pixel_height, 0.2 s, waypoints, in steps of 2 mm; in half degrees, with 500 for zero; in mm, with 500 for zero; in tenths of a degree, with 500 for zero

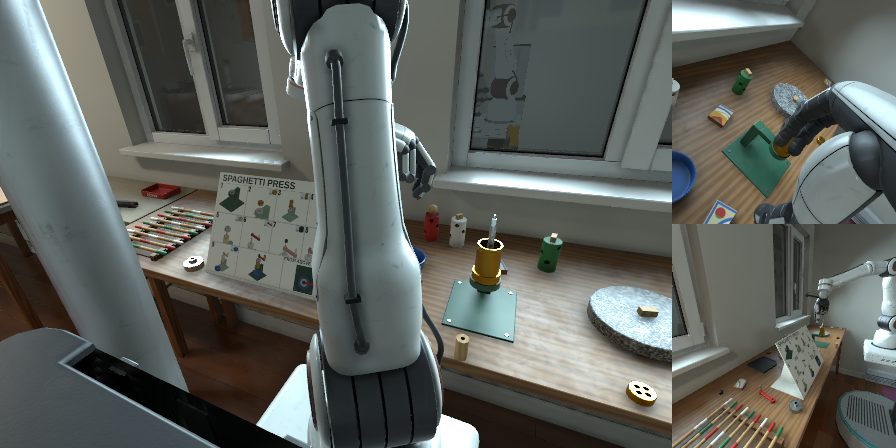R 110 309 738, 11 99 2, 98 -11 -15, 74, tips 21 19 176, 33 114 178, 9 114 178, -14 57 94, -30 56 85. Base. Camera 1397, -3 46 89, 100 7 0

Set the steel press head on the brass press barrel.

R370191542500480502501t500500500m500500500r500500500l500500499
